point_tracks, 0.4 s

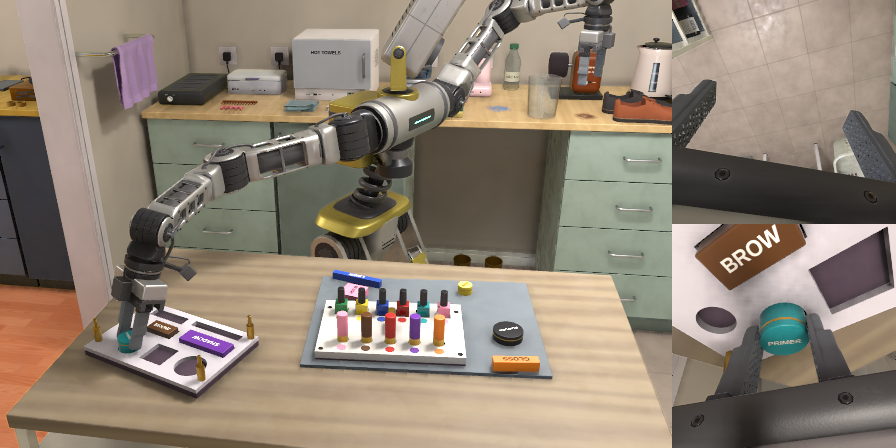R -375 205 1246, -24 96 18, 67 29 -68, 38. L 668 -388 1801, 2 91 42, 61 -34 71, 110. Base. Camera 738, -2 -91 -42
0: (140.9, 273.9, 1.225)
1: (121.3, 329.8, 1.266)
2: (136.2, 342.7, 1.227)
10: (595.6, 28.2, 1.752)
11: (597.9, 70.7, 1.848)
12: (580.6, 80.0, 1.755)
base: (0.000, 0.000, 0.000)

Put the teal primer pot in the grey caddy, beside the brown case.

0: (141.3, 275.4, 1.226)
1: (119.8, 329.6, 1.272)
2: (138.5, 345.9, 1.223)
